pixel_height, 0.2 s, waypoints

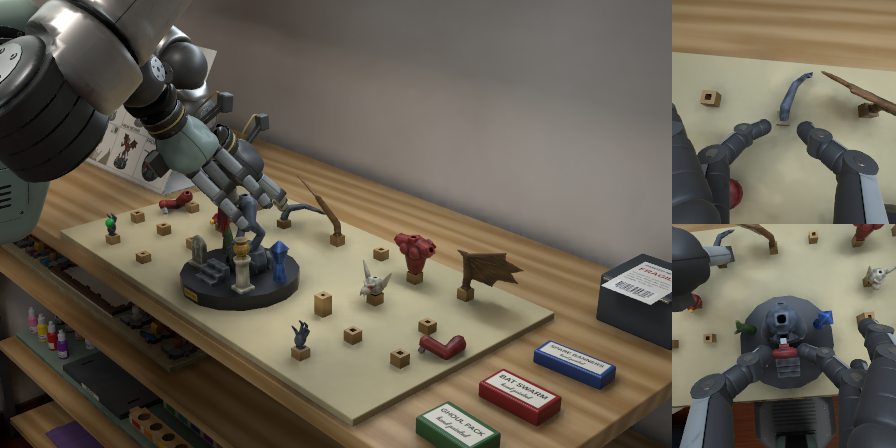R -167 477 1241, 41 84 35, 65 0 -76, 23, tips 0 -21 144, 23 78 145, 0 20 146, -23 77 146. L -110 570 1465, 48 76 43, 67 -1 -75, 25, tips 0 22 145, 23 -101 131, 0 -20 147, -23 -103 129. Base. Camera 638, 0 39 92, 100 0 0

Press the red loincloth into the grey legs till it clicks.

R223196160500500500485t500514495i500500500m500479492r500500500 L271199068500500500501t500500500i500498498m500500500r500500500 B500500500
